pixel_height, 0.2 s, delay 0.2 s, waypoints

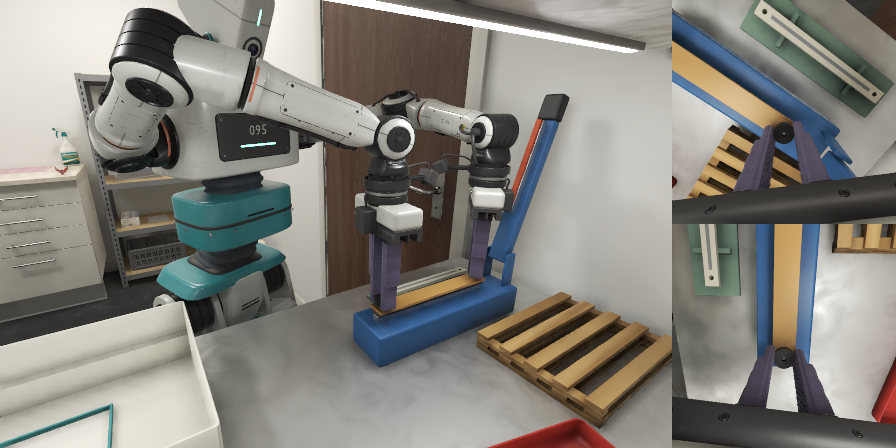R 76 292 497, 0 100 0, 37 0 -93, 26. L 272 292 604, 0 100 0, 31 0 95, 26. Base. Camera 398, 0 31 95, 100 1 0

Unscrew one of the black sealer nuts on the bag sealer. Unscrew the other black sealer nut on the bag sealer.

R381296105500397500494 L475267106500396500495 B500500500
